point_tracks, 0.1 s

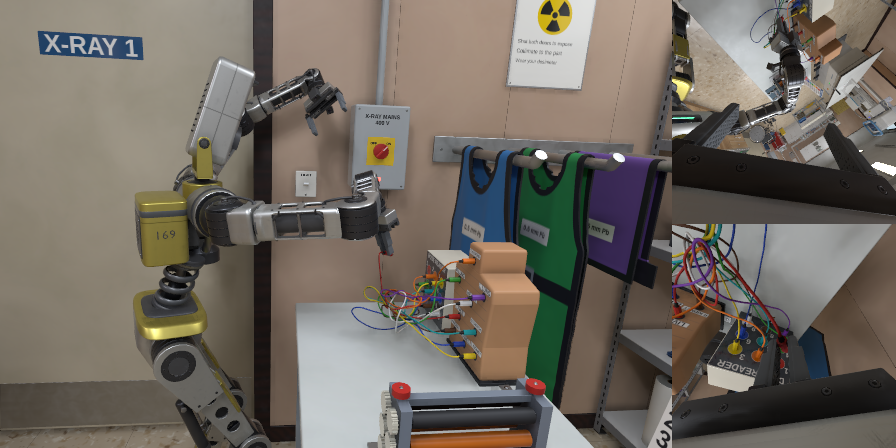R 148 76 1244, 31 90 30, -67 -2 74, 11. L -22 -324 1334, 25 78 -57, 75 -53 -39, 110. Base. Camera 1385, 4 -97 -23
0: (374.4, 211.4, 1.208)
1: (390.1, 249.4, 1.233)
2: (381.9, 248.7, 1.256)
10: (318.8, 95.1, 1.402)
11: (343.7, 105.5, 1.309)
12: (312.5, 131.6, 1.360)
base: (0.000, 0.000, 0.000)

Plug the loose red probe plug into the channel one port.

0: (378.0, 214.5, 1.230)
1: (395.5, 250.5, 1.255)
2: (391.5, 249.6, 1.273)
10: (318.8, 95.1, 1.402)
11: (343.7, 105.5, 1.309)
12: (312.6, 131.7, 1.360)
